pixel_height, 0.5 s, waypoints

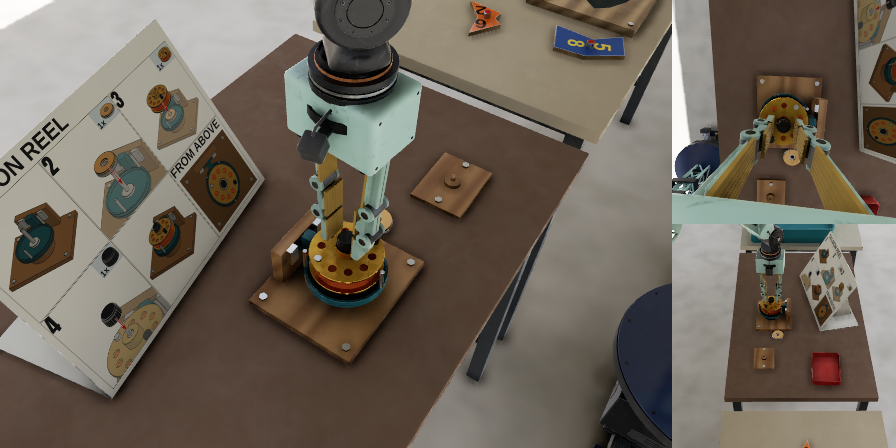R 19 628 523, 0 100 0, -77 0 64, 38. Camera 760, 1 76 65, 100 -1 0

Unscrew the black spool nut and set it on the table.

R346229132500563500500
